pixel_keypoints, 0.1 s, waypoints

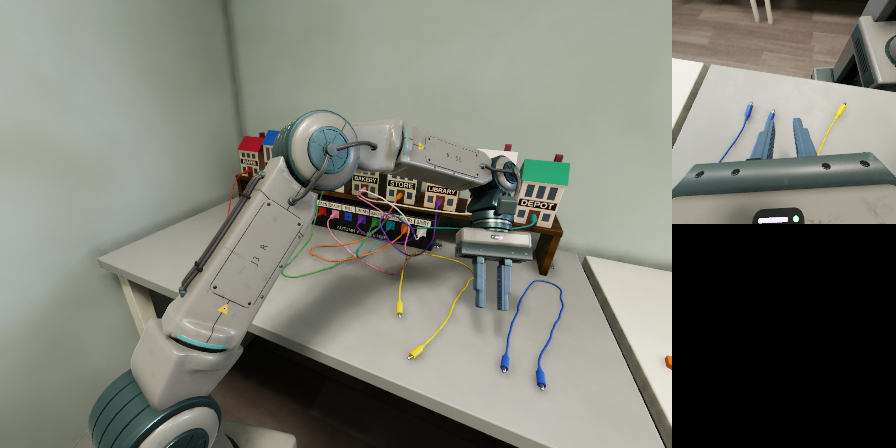R 262 131 504, -12 97 -23, -98 -8 15, 24. Base. Camera 430, 1 -90 -43

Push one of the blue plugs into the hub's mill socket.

R672533475680643471651633484 B500500500
